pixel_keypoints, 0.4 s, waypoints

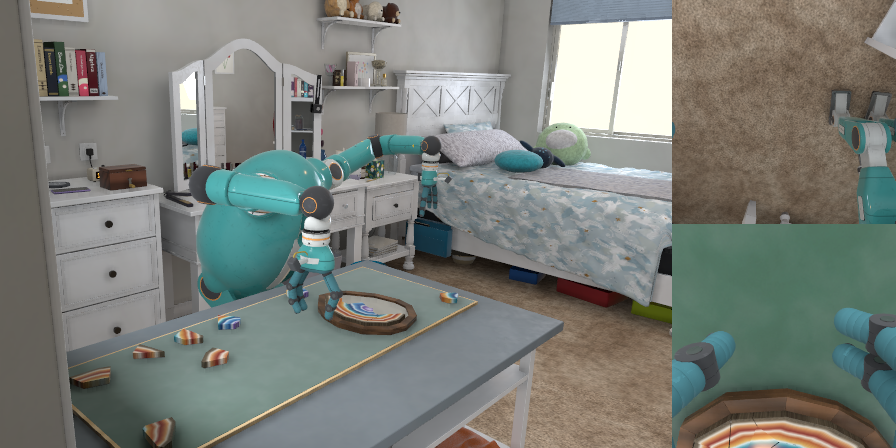R -47 185 1244, -3 98 21, -83 -14 54, 58, tips 0 -38 146, 12 37 147, -12 37 147. L 341 -57 2125, -2 97 25, -41 22 -89, 126, tips 0 75 145, 12 -74 147, -12 -74 147. Base. Camera 575, 2 -97 -25

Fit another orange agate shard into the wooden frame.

R414558443433644455396637439t500500500i500500500m500500500 L592428500 B500500500
